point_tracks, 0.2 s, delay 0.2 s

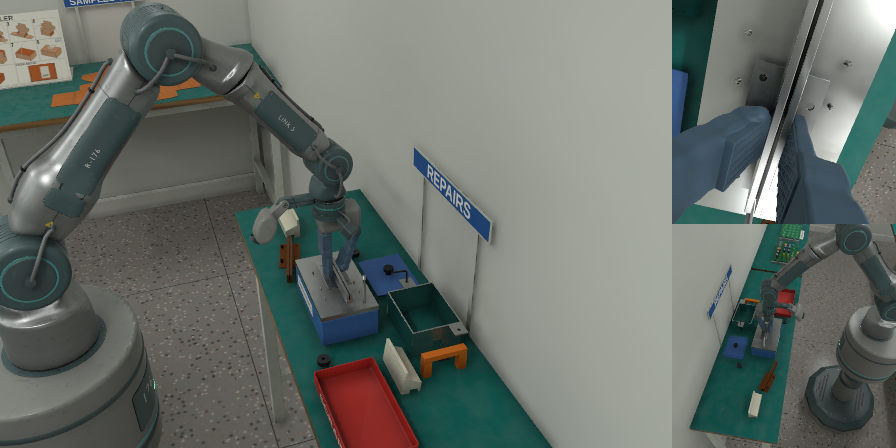R -10 93 1338, 2 85 52, -96 17 -24, 11. Base. Camera 898, -3 -85 -53
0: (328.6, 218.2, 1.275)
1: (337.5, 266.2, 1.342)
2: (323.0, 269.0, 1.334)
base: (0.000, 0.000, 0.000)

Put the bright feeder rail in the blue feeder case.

0: (328.4, 220.9, 1.278)
1: (336.5, 268.8, 1.344)
2: (323.9, 271.3, 1.338)
